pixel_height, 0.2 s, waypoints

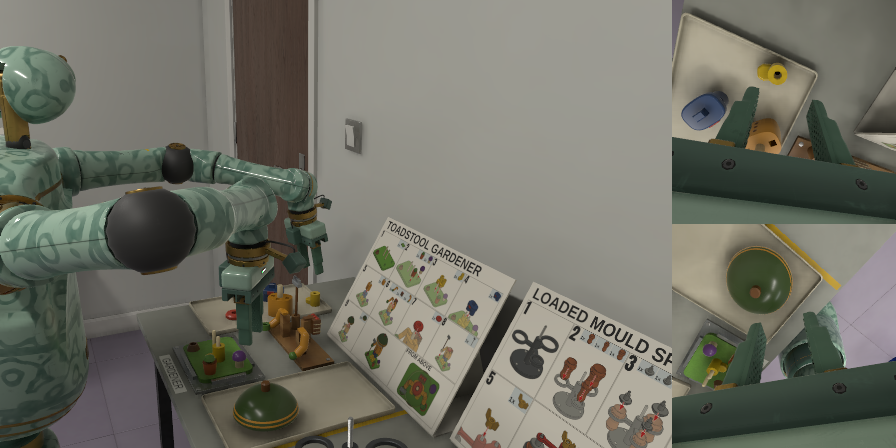R -131 458 925, 0 100 1, -23 1 -97, 37. L -51 539 1448, 16 98 11, 61 -1 -79, 47. Base. Camera 654, 0 29 96, 100 -1 0

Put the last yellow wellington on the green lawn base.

R250330196 L313278077500480499500 B500500500
